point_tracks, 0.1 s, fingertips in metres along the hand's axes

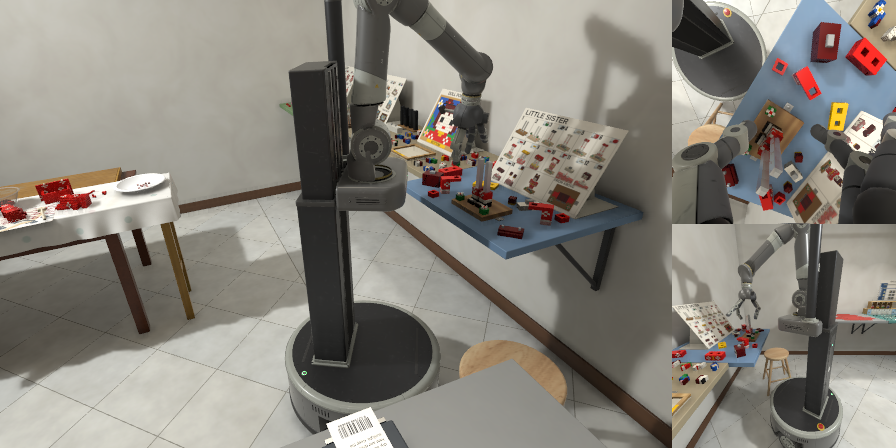R 435 -245 1448, 3 82 58, 60 -47 64, 73, tips 0 -49 176, 30 124 157, 0 47 178, -30 122 159. Base. Camera 1427, -7 -89 -45
0: (466.9, 118.2, 1.379)
1: (455.9, 156.8, 1.418)
2: (467.1, 146.9, 1.478)
3 thumb: (0.000, -0.049, 0.176)
4 index: (0.030, 0.124, 0.157)
5 middle: (0.000, 0.047, 0.178)
6 ring: (-0.030, 0.122, 0.159)
base: (0.000, 0.000, 0.000)

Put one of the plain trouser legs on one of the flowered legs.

0: (460.1, 123.6, 1.403)
1: (454.2, 162.4, 1.432)
2: (457.5, 151.5, 1.506)
3 thumb: (0.000, -0.050, 0.175)
4 index: (0.030, 0.124, 0.158)
6 ring: (-0.030, 0.125, 0.156)
